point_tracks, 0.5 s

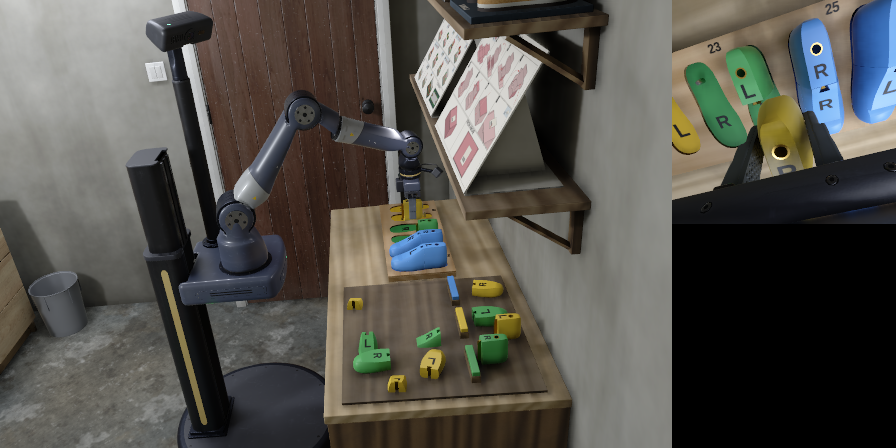R 238 -38 1935, 9 89 44, -1 45 -90, 42. Base. Camera 1005, -10 -89 -45
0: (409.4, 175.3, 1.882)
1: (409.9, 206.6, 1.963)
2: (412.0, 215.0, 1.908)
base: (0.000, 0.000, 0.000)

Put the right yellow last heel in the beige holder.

0: (412.4, 160.0, 1.990)
1: (413.2, 190.7, 2.067)
2: (415.0, 197.0, 2.021)
